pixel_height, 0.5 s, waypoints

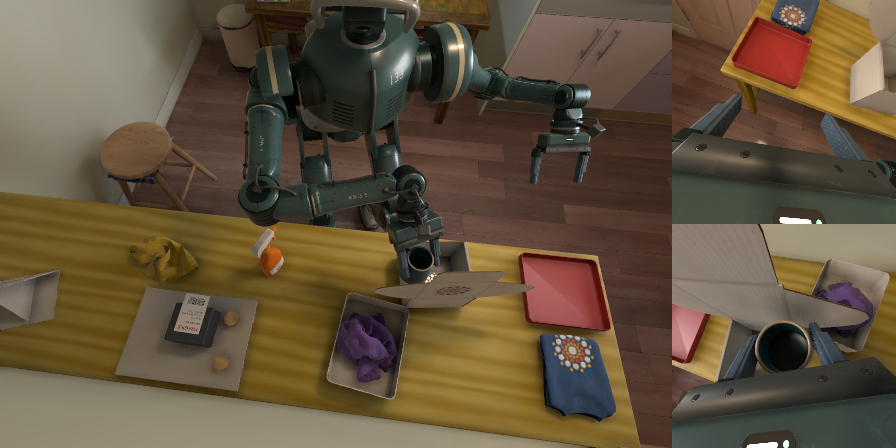R 193 749 249, 23 76 -62, -94 0 -35, 66. L 594 777 505, 3 71 -71, -100 0 -4, 110. Base. Camera 979, 0 90 43, 100 0 0

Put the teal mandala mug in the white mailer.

R457266205500479500490 L555178202 B500500500
